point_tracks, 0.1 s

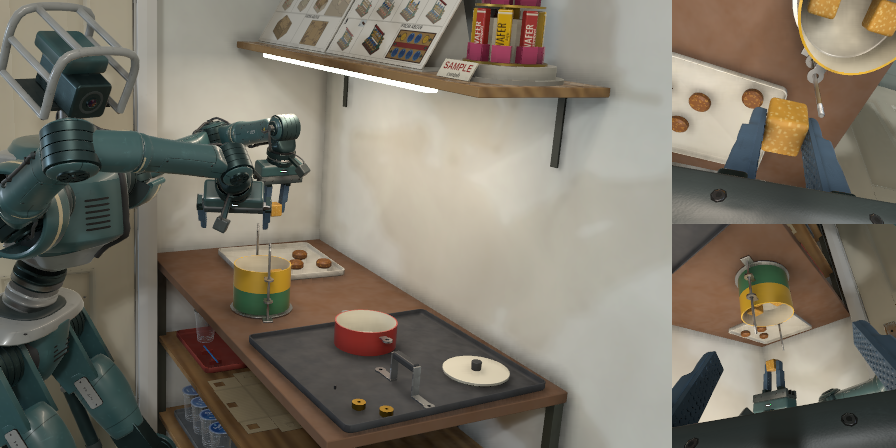R -201 -5 1677, -9 49 87, -100 -3 -9, 110. L -152 -40 2071, -15 89 42, -86 9 -50, 30. Base. Camera 725, 5 -97 -26
0: (233.0, 189.1, 1.573)
1: (266.6, 221.7, 1.683)
2: (200.6, 219.7, 1.671)
10: (278.9, 161.2, 2.021)
11: (263.6, 207.3, 2.059)
12: (281.9, 205.7, 2.083)
base: (0.000, 0.000, 0.000)

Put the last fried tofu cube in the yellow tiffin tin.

0: (233.0, 189.4, 1.573)
1: (266.5, 222.0, 1.683)
2: (200.6, 220.0, 1.671)
10: (269.6, 160.7, 1.977)
11: (254.1, 207.8, 2.016)
12: (272.6, 206.3, 2.040)
